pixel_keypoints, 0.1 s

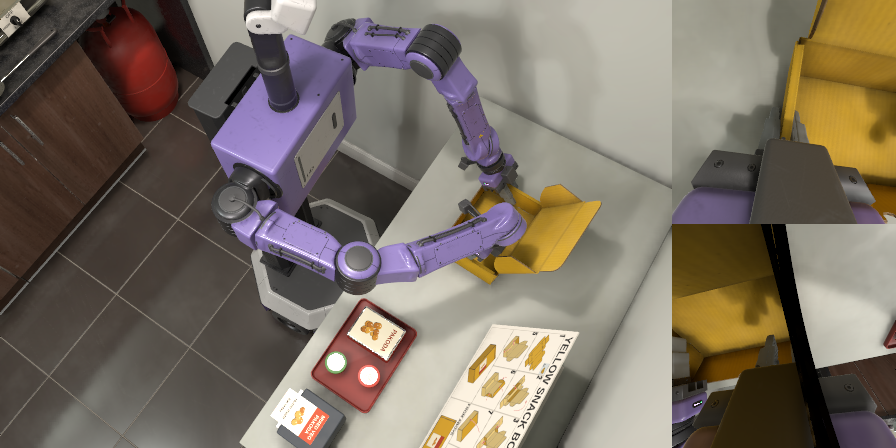R 340 63 1526, -11 30 95, -62 73 -30, 22. L 469 -73 1636, 54 61 58, -60 77 -24, 15. Base. Camera 1531, -8 -40 -91

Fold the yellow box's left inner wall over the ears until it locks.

R652521510640528510629550509 L656419511672469510676457509 B500500500
